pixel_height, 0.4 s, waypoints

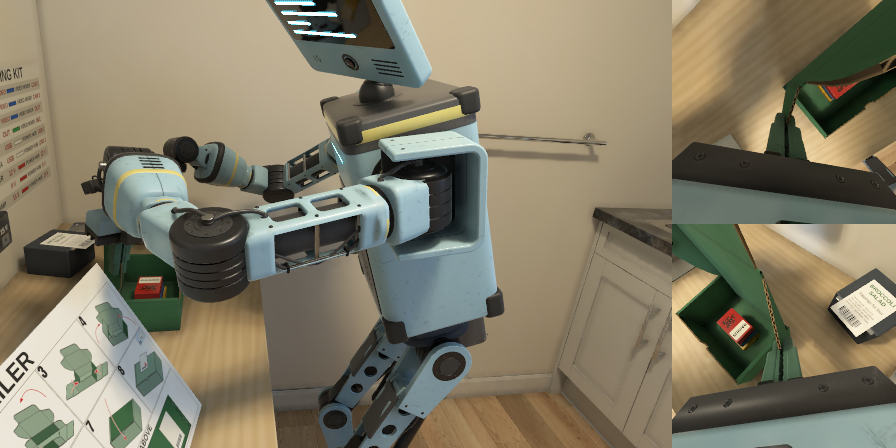R -441 450 1089, -31 75 -58, -91 -5 41, 2. L -375 431 805, -20 98 9, 63 6 78, 2. Base. Camera 599, 3 36 93, 100 -9 0

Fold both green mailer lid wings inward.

R146223146496532504498 L125264166502467505498 B500500500
